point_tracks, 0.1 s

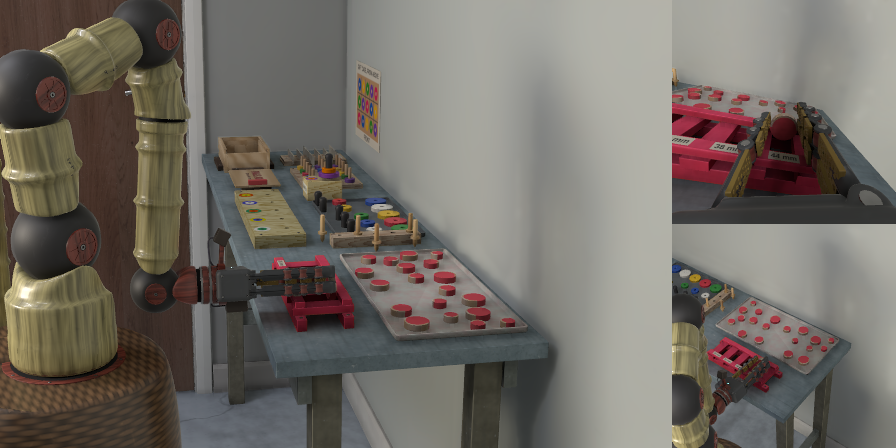R -27 93 1669, 98 -5 19, 19 2 -98, 40. Base. Camera 600, 1 -96 -27
0: (249.2, 281.6, 1.645)
1: (316.3, 276.2, 1.698)
2: (322.5, 278.9, 1.639)
base: (0.000, 0.000, 0.000)

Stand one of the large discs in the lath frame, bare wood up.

0: (250.1, 282.9, 1.646)
1: (316.3, 277.2, 1.706)
2: (324.2, 280.6, 1.633)
